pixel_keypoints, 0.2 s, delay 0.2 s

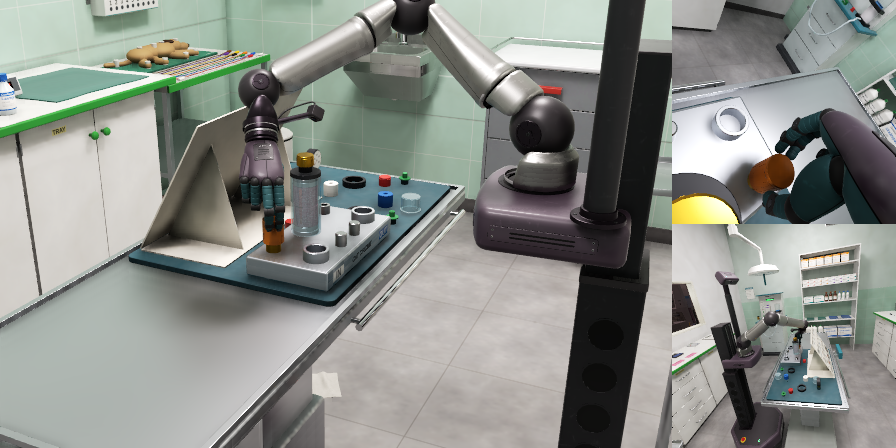R -113 -11 1415, -1 93 37, 12 37 -92, 42, tips 15 18 124, 24 75 125, 6 75 125, -10 41 66, -22 39 59. Base. Camera 635, 0 -93 -37

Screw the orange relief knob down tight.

R435393500436482497437498503t500505500i500496500m500495500r500500500l500500500 B500500500
